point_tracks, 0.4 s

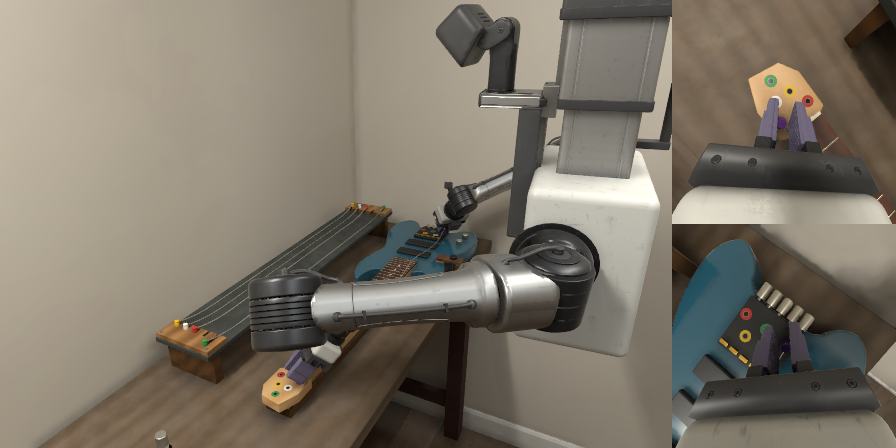R 359 4 1664, -15 44 89, 96 -14 23, 17. L -80 297 1004, -62 77 16, -23 -37 90, 16. Base. Camera 1619, -4 -92 -39
0: (455.0, 207.5, 1.557)
1: (437.1, 225.0, 1.660)
2: (447.1, 223.4, 1.668)
10: (331.9, 326.4, 0.985)
11: (293.7, 364.6, 1.020)
12: (296.6, 376.0, 0.988)
base: (0.000, 0.000, 0.000)

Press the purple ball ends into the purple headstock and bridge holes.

0: (455.4, 203.3, 1.551)
1: (437.4, 221.1, 1.653)
2: (447.4, 219.6, 1.661)
10: (332.1, 320.4, 0.980)
11: (293.7, 358.9, 1.015)
12: (296.7, 370.3, 0.982)
